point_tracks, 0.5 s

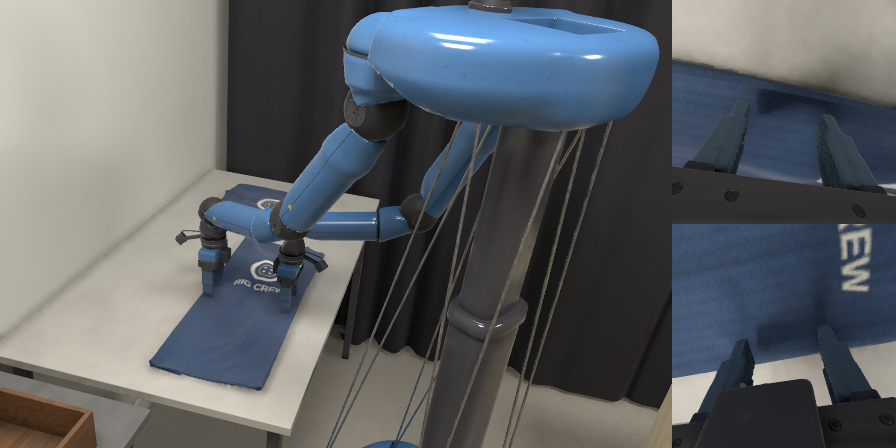R -130 204 1572, -10 89 45, 20 -43 88, 60. L -344 164 1602, -10 89 45, 20 -43 88, 60. Base. Camera 945, 10 -89 -45
0: (290.6, 259.6, 1.518)
1: (283.5, 305.0, 1.536)
2: (291.6, 289.3, 1.607)
10: (212.4, 244.1, 1.548)
11: (217.7, 274.1, 1.638)
12: (206.5, 288.9, 1.567)
base: (0.000, 0.000, 0.000)

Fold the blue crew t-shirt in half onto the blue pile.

0: (290.3, 262.3, 1.522)
1: (283.3, 307.6, 1.540)
2: (291.3, 291.8, 1.611)
10: (212.2, 246.8, 1.552)
11: (217.6, 276.6, 1.642)
12: (206.4, 291.4, 1.571)
